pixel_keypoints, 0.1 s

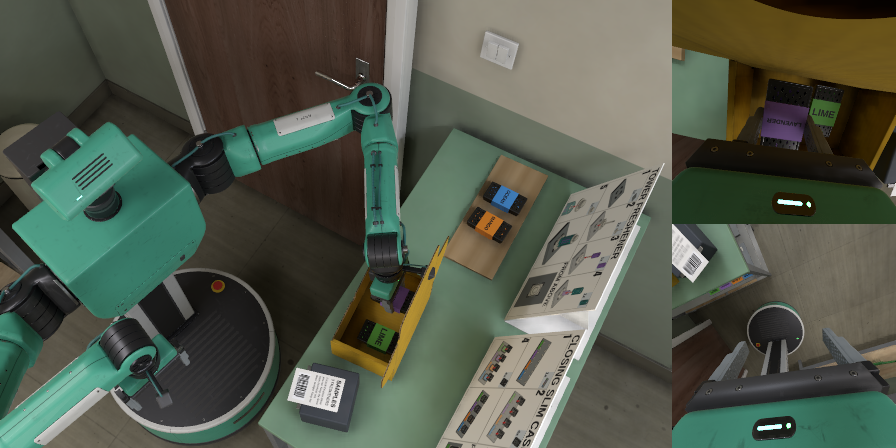R -340 305 1312, 3 49 87, -69 64 -34, 110. L 138 171 1594, 18 55 81, -43 79 -44, 56. Base. Camera 1567, -3 -49 -87

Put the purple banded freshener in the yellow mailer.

R308704500 L550583528551636528562601525 B500500500
